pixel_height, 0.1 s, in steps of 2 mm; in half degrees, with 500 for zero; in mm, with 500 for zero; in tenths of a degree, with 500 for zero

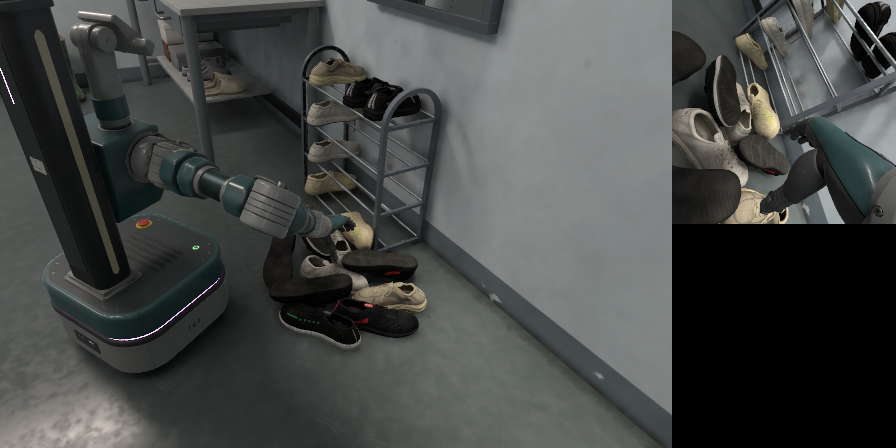R 29 838 1118, 40 91 13, 24 -24 94, 96, tips 15 -11 123, 21 104 125, 4 104 125, -13 104 122, -27 101 104. Base. Camera 1057, 1 57 82, 100 -2 0

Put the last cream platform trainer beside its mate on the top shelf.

R352253096490494491499t500501500i500500500m500500500r500500500l499502499 B500500500
